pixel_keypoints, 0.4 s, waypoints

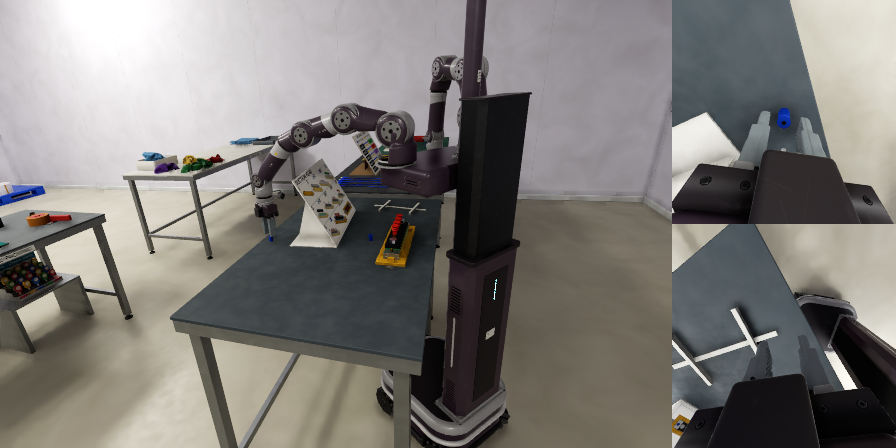R 450 -182 1599, 7 93 37, 79 17 -59, 34. L -270 32 1418, 7 93 37, -67 -23 71, 34. Base. Camera 569, -7 -93 -36

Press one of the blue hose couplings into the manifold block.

R596401500590439500601441500 L430477506431515506438521506 B500500499
